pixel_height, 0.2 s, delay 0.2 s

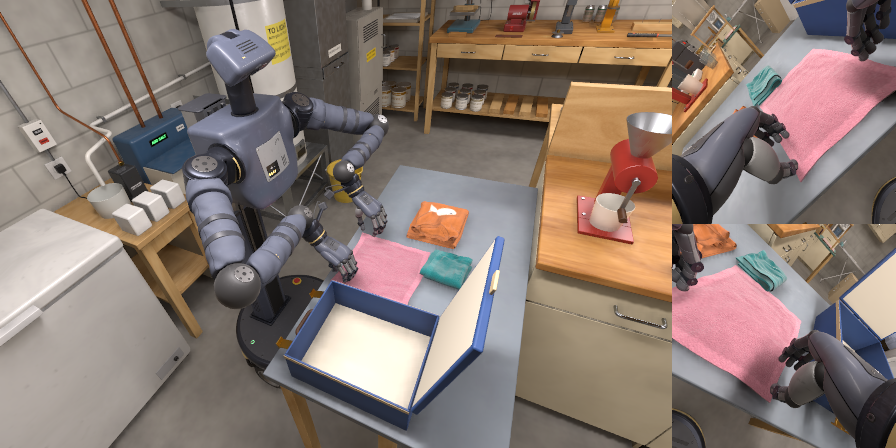R -49 800 729, 2 100 -1, 91 -2 -42, 37, tips 15 21 124, 21 73 125, 4 73 125, -13 73 122, -28 75 110. L 47 800 910, 2 100 -2, -76 3 65, 37, tips 15 -21 124, 21 -72 125, 4 -73 125, -13 -73 122, -28 -75 109. Base. Camera 854, -6 64 77, 100 9 0

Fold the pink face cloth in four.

R341273033500499500499t500500500i500500500m500500500r500500500l500500500 L367233033500497500500t499499500i500500500m500501500r500500500l500500500
